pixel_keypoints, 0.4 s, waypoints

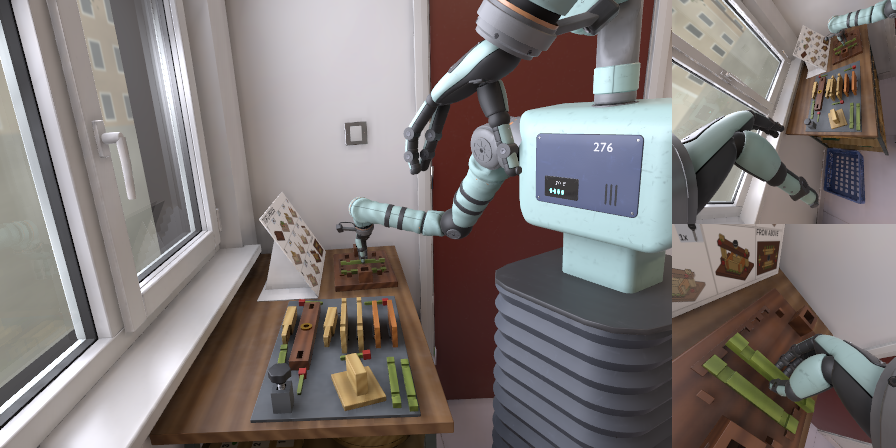R 92 121 1404, 9 99 9, 6 -10 99, 12, tips 13 30 104, 20 54 105, 3 56 106. L 128 -61 417, 8 96 27, 71 13 -69, 81, tips 13 10 103, 18 -89 104, 3 -90 105. Base. Camera 557, -8 -96 -27

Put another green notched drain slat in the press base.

R523503503526557507526555499t501512496i499493498m500497499 L625218499 B500500501
